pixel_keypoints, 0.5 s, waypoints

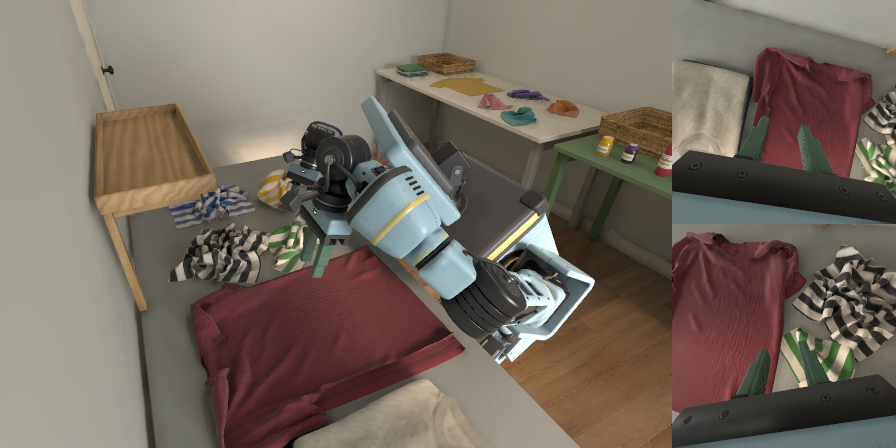R -116 -47 1161, -34 93 14, -77 -36 52, 39. L -44 71 736, -27 86 42, -43 -50 75, 41. Base. Camera 1611, 0 -83 -56

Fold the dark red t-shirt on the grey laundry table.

R454488376444559379430543388 L492471500
